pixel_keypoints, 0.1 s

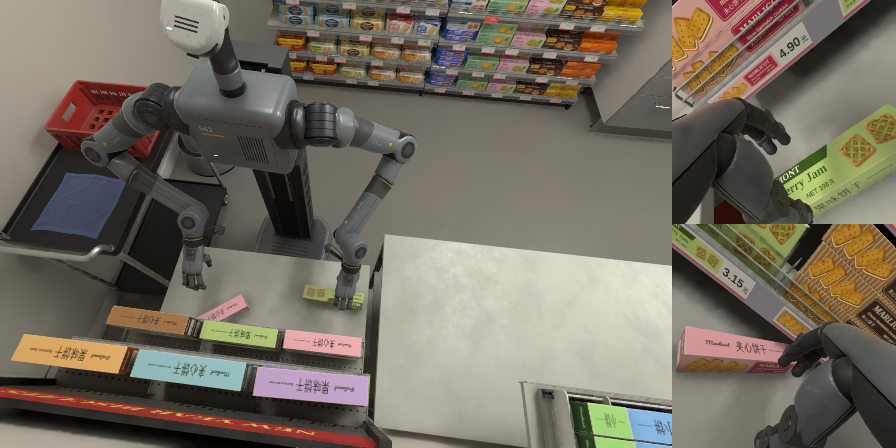R -465 182 1153, -2 56 83, -12 82 -56, 71, tips 16 3 123, 28 90 125, 6 90 125, -16 90 121. L 17 249 1167, -5 44 90, 16 -89 44, 66, tips 17 -5 124, 27 -88 125, 6 -88 125, -16 -88 121. Base. Camera 1254, 1 -45 -89

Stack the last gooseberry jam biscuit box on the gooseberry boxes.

R355556487374556492365596493t500497500i500503500m500503500r500503500 L506591515t500500500i500500500m500500500r500500500 B500500500
